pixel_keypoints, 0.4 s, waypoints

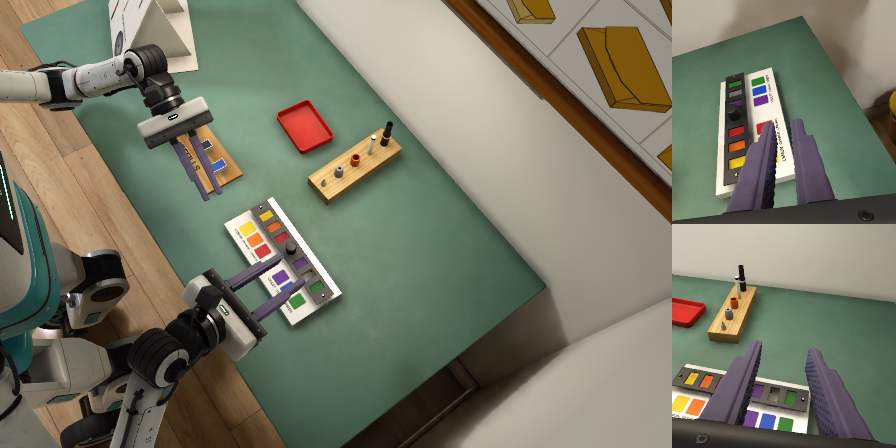R -83 82 919, 58 -36 73, 66 73 -17, 44. L -239 -62 1057, 41 89 20, -87 45 -19, 15. Camera 1080, 9 -42 -90

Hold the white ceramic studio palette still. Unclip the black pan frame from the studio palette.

R409559663444518657463555652 L384403546401490551416479554
